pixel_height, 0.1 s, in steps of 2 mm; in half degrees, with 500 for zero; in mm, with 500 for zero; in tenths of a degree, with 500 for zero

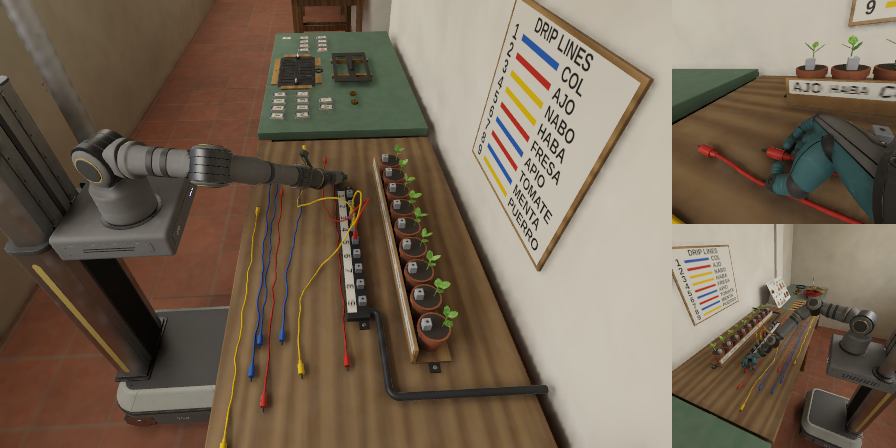R -16 787 1026, -9 67 74, 100 7 6, 12, tips 14 22 90, 14 57 92, 5 37 62. Base. Camera 1613, 0 70 71, 100 0 0

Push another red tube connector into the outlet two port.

R331179408500500500499t500500500i500500500m500500500 B500500500
